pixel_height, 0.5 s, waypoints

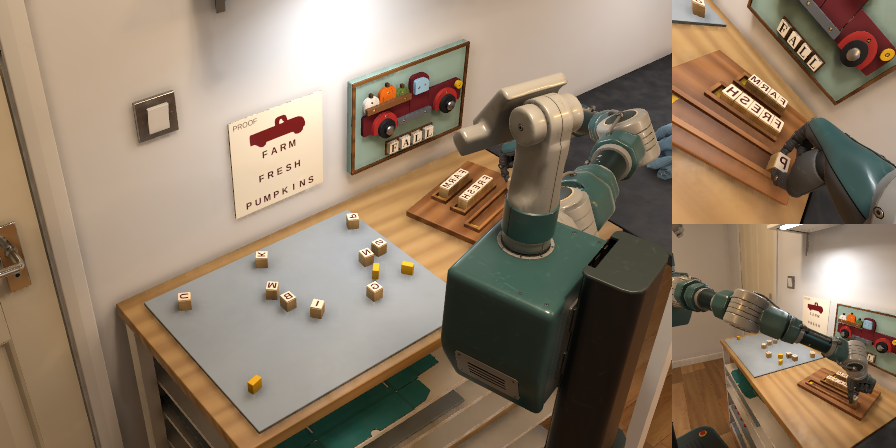R 431 1170 1744, 4 100 -2, -78 4 62, 11, tips 15 28 124, 15 63 125, 7 45 63, -10 43 56, -22 42 51. Base. Camera 1220, 0 60 80, 100 0 0

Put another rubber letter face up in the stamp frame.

R514180046504500504502t500498500i500502500m500500500r500500500l500500500 B500500500
